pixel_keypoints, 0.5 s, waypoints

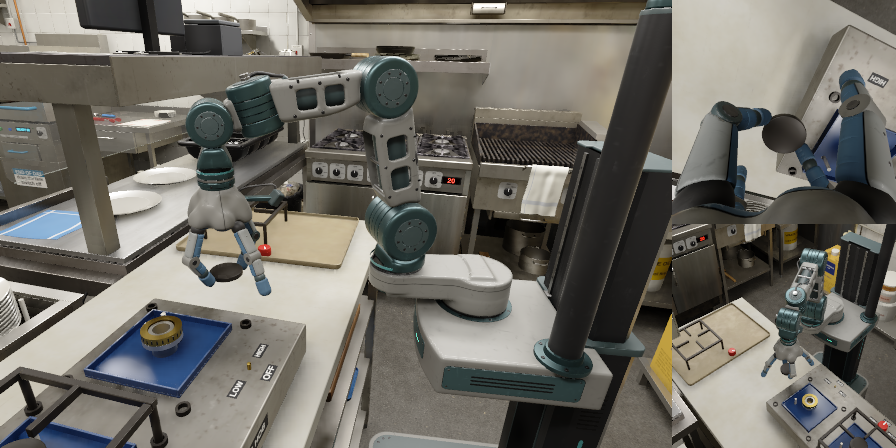R -199 82 725, -1 92 39, -61 31 -73, 52, tips 0 -35 157, 100 0 155, 0 36 157, -97 0 156. Base. Camera 1400, 2 -92 -39

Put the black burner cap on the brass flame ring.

R328494323355590333322613337t500512496i500500500m500482494r499500500 B500500500
